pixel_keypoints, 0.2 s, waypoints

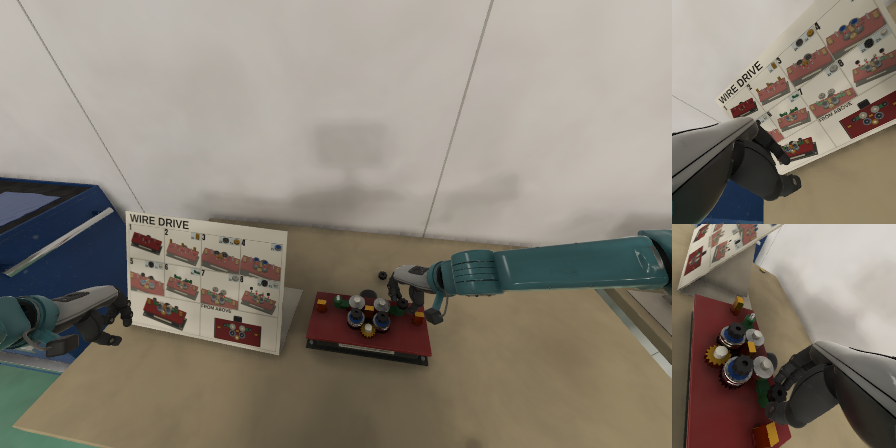R 160 186 570, 0 80 61, -52 -51 68, 27, tips 15 26 124, 23 67 126, 7 68 125. L -408 201 453, 0 79 61, 10 61 -79, 9, tips 15 -29 125, 15 -64 125, 6 -44 74. Base. Camera 599, 0 -79 -61

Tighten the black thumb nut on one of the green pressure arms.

R575564499572624504560606495t500502500i500493500m500495500 L244597500280669495291643505t500500500i500500500m500500500 B500500500
